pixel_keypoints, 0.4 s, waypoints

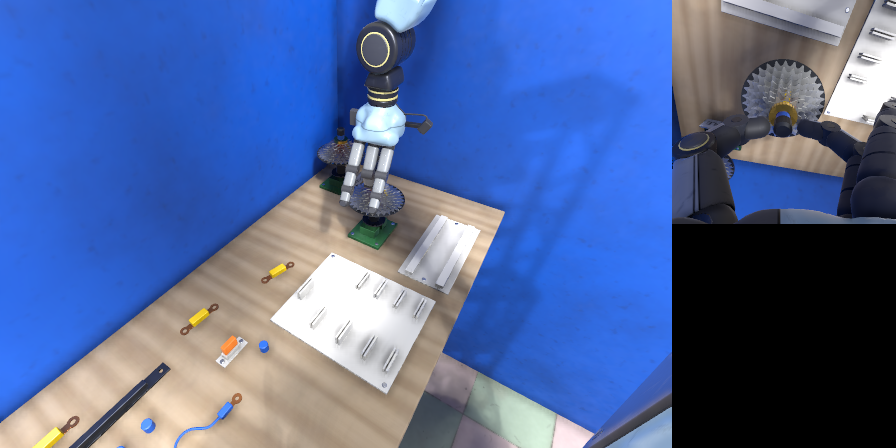R 93 -107 778, 2 75 66, -38 61 -69, 31, tips 0 -28 158, 30 121 161, 0 26 160, -30 124 157. Camera 597, -1 -75 -66

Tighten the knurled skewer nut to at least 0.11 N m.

R544356501541422499538437503t500500500i500504496m500500500r500499500
